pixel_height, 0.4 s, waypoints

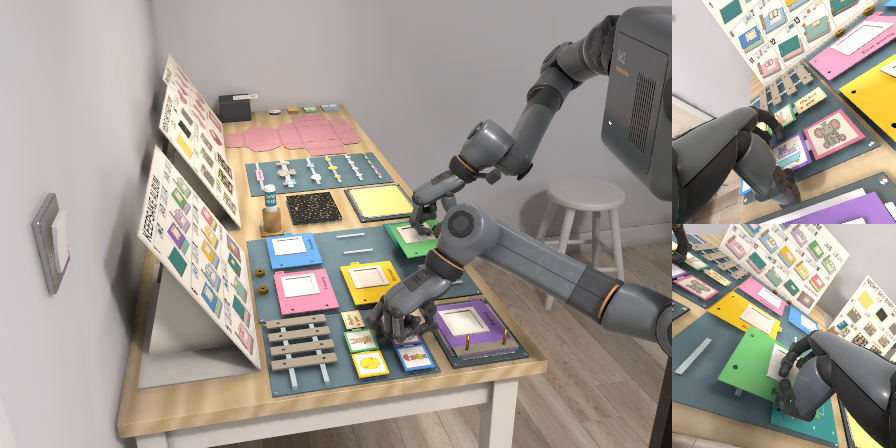R 177 595 1225, -3 100 0, -100 -3 0, 0, tips 17 36 108, 25 54 110, 6 45 64, -14 43 57. L 94 643 921, 0 100 0, 95 0 32, 26, tips 17 -16 108, 26 -74 108, 6 -44 73, -13 -41 65. Base. Camera 649, -1 42 91, 100 3 0

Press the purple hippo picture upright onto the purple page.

R430233054502500501500t504522486i498478482m500500500r500500500 L412320038500500500485t500494499i500505499m500500496r500500496
